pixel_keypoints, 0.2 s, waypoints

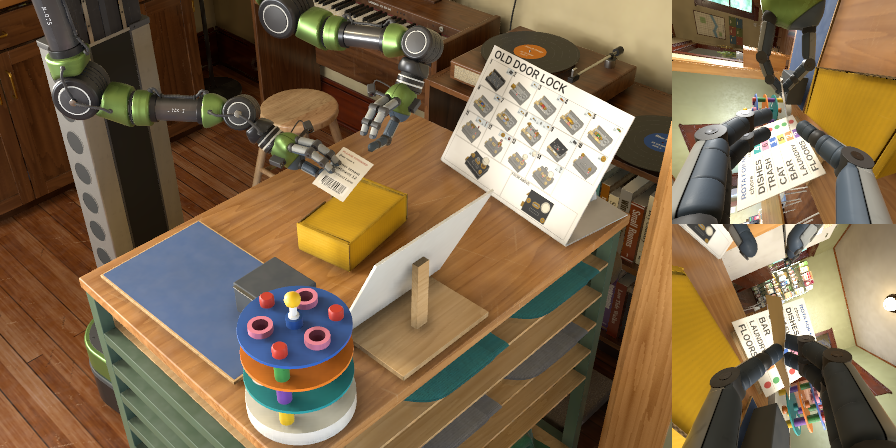R -9 -118 1783, 80 33 -50, -19 -65 -74, 0, tips 0 -8 145, 12 5 146, -12 5 147. L 76 -181 1818, -55 73 -41, 18 58 79, 27, tips 0 22 146, 12 -21 146, -12 -22 147. Base. Camera 1160, -4 -80 -60

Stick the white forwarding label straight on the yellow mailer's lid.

R450388500496420501494406499t500507497i500495498m500494497 L559333508530393500531367498t500500500i500500500m500500500 B500500500
